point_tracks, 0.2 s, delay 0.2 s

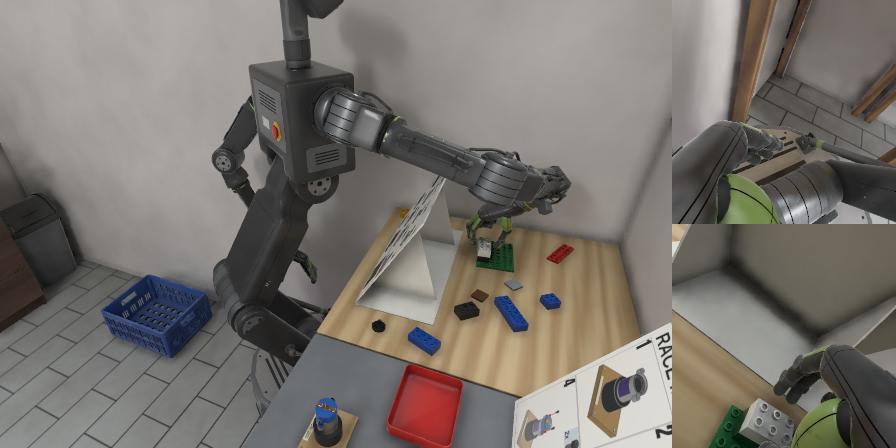R 406 48 1078, -8 85 51, -95 -23 23, 43, tips 15 18 124, 24 76 125, 6 76 125, -10 41 64, -22 40 58. L -136 198 1420, 4 94 -33, -97 -5 -25, 96, tips 15 12 123, 21 -106 124, 4 -106 125, -12 -107 122, -28 -104 102. Base. Camera 1464, -4 -85 -53
0: (497.6, 201.8, 1.017)
1: (496.7, 243.6, 1.071)
2: (472.7, 238.0, 1.086)
3: (0.015, 0.018, 0.124)
4: (0.024, 0.076, 0.125)
5: (0.006, 0.076, 0.125)
6: (-0.010, 0.041, 0.064)
7: (-0.022, 0.040, 0.058)
10: (296.5, 246.0, 1.460)
11: (280.6, 278.2, 1.405)
12: (312.8, 278.5, 1.435)
13: (0.015, 0.012, 0.123)
14: (0.021, -0.106, 0.124)
15: (0.004, -0.106, 0.125)
16: (-0.012, -0.107, 0.122)
17: (-0.028, -0.104, 0.102)
base: (0.000, 0.000, 0.000)

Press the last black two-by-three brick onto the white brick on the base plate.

0: (496.5, 196.1, 0.949)
1: (496.5, 241.9, 1.000)
2: (471.4, 233.6, 1.026)
5: (0.006, 0.077, 0.125)
6: (-0.010, 0.040, 0.066)
7: (-0.021, 0.040, 0.059)
10: (296.4, 246.0, 1.460)
11: (280.5, 278.2, 1.405)
12: (312.7, 278.5, 1.435)
16: (-0.013, -0.107, 0.122)
